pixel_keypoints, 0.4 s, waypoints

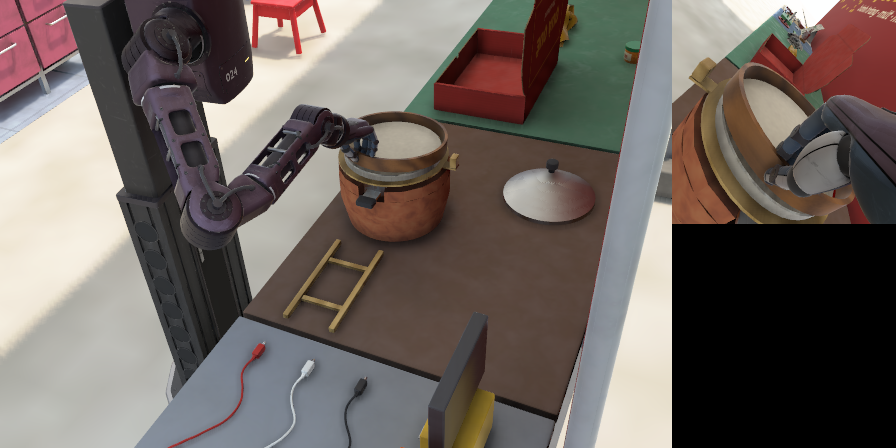R 43 -140 1453, 25 63 73, 53 -73 44, 0, tips 12 32 105, 16 46 106, 4 44 104, -10 45 102, -23 44 91. Base. Camera 1015, -9 -77 -63

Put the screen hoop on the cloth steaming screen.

R502347502516412505521403503t501520492i501487495m500496498r500499499l500499500 B500500500
